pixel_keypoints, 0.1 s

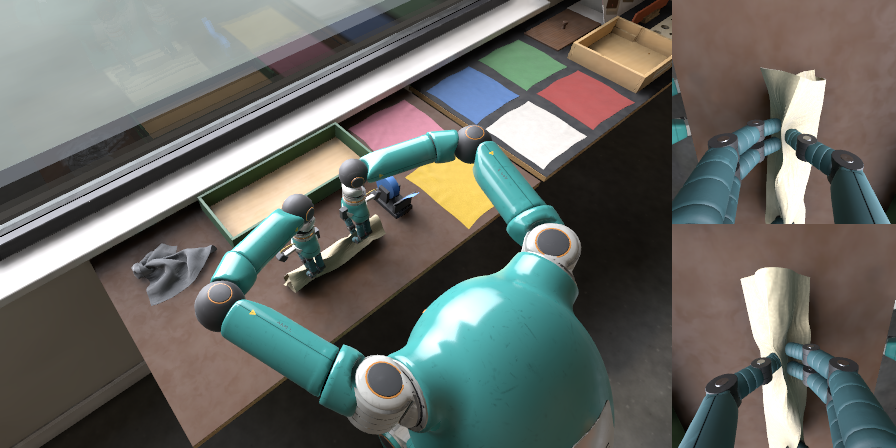R 56 28 1294, 6 64 76, 61 58 -54, 1, tips 0 -9 144, 12 9 146, -12 9 146. L -69 116 1230, 8 64 77, -61 -58 54, 2, tips 0 9 143, 12 -10 146, -12 -10 146. Base. Camera 1119, -2 -60 -80

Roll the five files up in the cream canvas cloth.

R515468503516509500519514503t500512495i500490496m500490496 L465518505470558501474563504t500490495i500510496m500510496
